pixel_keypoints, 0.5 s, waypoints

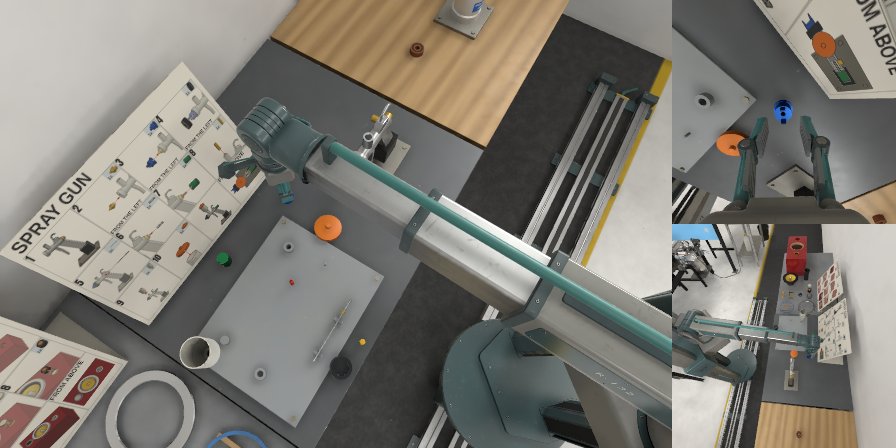R -111 -81 870, 0 31 95, -28 -91 30, 41. Base. Camera 856, 0 -32 -95

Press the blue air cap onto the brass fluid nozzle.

R442418547453472542446436541 B500500500
